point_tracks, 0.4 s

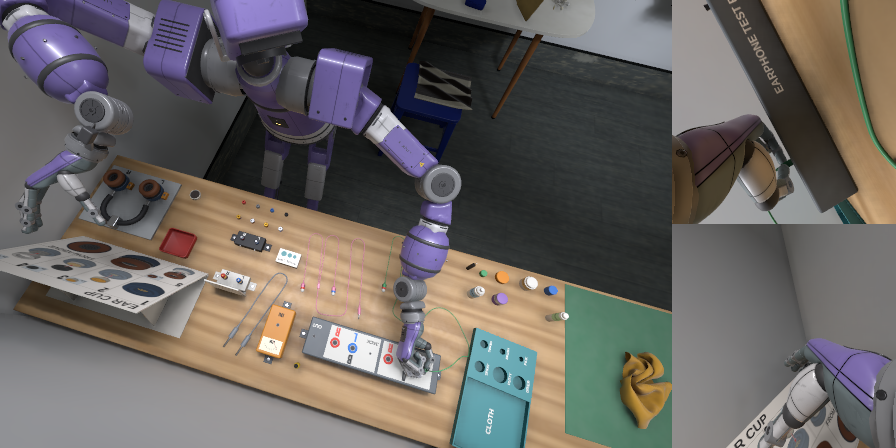R -516 -1 595, 4 96 29, -97 10 -22, 96, tips 15 -12 123, 21 106 124, 4 106 125, -13 107 122. L 242 392 820, 63 77 -8, 76 -60 24, 0, tips 18 -37 106, 19 -54 109, 6 -45 63, -10 -43 56. Base. Camera 961, 5 -38 -92
0: (45.3, 158.3, 0.561)
1: (99.0, 219.2, 0.608)
2: (28.2, 225.5, 0.582)
3: (0.015, -0.012, 0.123)
4: (0.021, 0.106, 0.124)
5: (0.004, 0.106, 0.125)
6: (-0.013, 0.107, 0.122)
10: (397.4, 335.7, 0.830)
11: (429.6, 369.5, 0.823)
12: (424.3, 374.9, 0.818)
13: (0.018, -0.037, 0.106)
14: (0.019, -0.054, 0.109)
15: (0.006, -0.045, 0.063)
16: (-0.010, -0.043, 0.056)
base: (0.000, 0.000, 0.000)

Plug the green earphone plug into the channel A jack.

0: (45.4, 158.3, 0.561)
1: (99.0, 219.3, 0.608)
2: (28.2, 225.5, 0.582)
10: (396.3, 333.9, 0.828)
11: (428.7, 367.6, 0.821)
12: (423.0, 373.5, 0.816)
13: (0.018, -0.034, 0.106)
14: (0.019, -0.057, 0.109)
16: (-0.010, -0.043, 0.055)
